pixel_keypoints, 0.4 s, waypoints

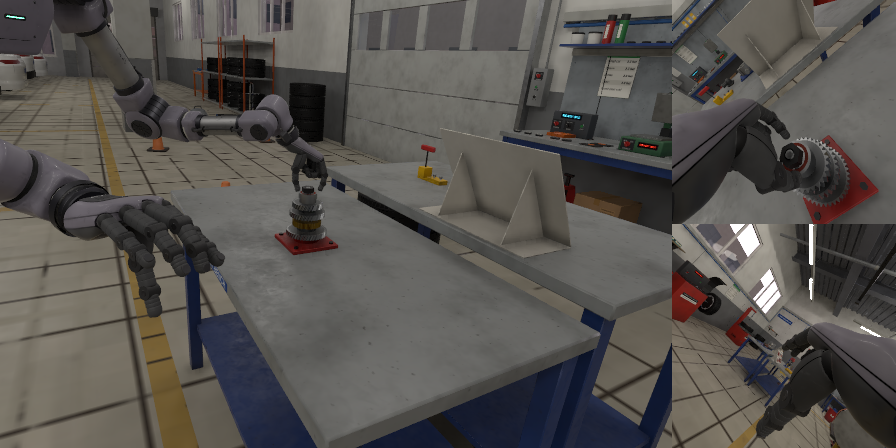R -166 63 454, 54 83 -12, 67 -51 -54, 96, tips 15 -12 123, 26 105 124, 5 106 125, -16 106 122, -40 102 103. L -75 -105 1197, -6 94 34, -91 9 -42, 31, tips 15 -15 124, 23 -78 126, 5 -43 74, -11 -40 66, -27 -38 59. Base. Camera 484, 7 -94 -34

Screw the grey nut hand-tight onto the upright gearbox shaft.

R289448499 L473378499466446486475439512t500501500i500500500m500500500r500499499l500500499 B501500500
